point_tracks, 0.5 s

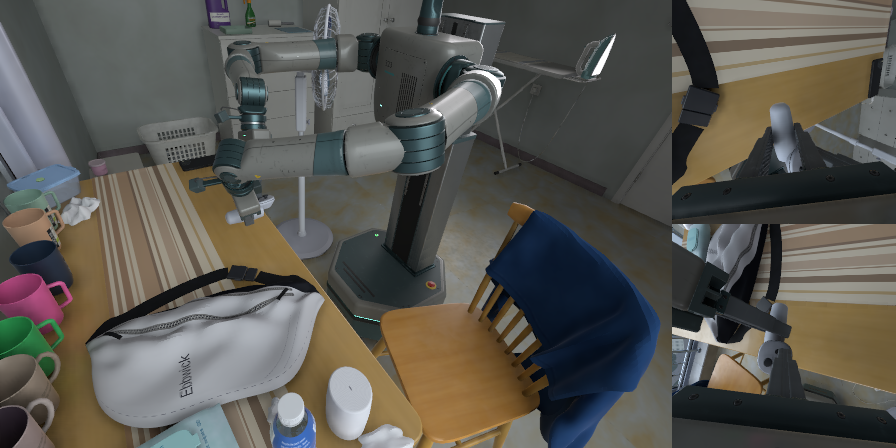R -217 -84 900, -1 98 21, -53 -18 83, 0. L -239 -27 875, -16 36 92, -43 -86 27, 37. Camera 633, 6 -79 -62
0: (253.2, 147.1, 0.874)
1: (256.5, 192.6, 0.892)
2: (254.1, 191.8, 0.908)
10: (240.6, 192.6, 0.765)
11: (241.2, 203.9, 0.883)
12: (248.9, 222.2, 0.868)

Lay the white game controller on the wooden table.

0: (250.6, 141.2, 0.877)
1: (253.9, 186.7, 0.895)
2: (251.5, 186.0, 0.912)
10: (240.5, 192.5, 0.764)
11: (241.9, 205.2, 0.881)
12: (248.2, 220.3, 0.868)
